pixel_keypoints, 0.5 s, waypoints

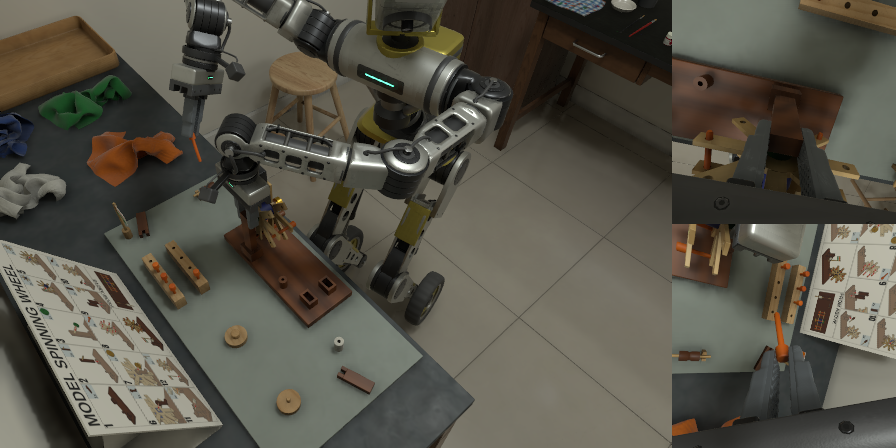R -280 -181 988, -24 91 34, -27 28 -92, 11. L -178 -14 1035, -3 65 76, -66 -59 47, 25. Base. Camera 938, 2 -64 -77

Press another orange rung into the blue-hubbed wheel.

R432279553409361533401357549 L405425503409485498415493509 B500500500
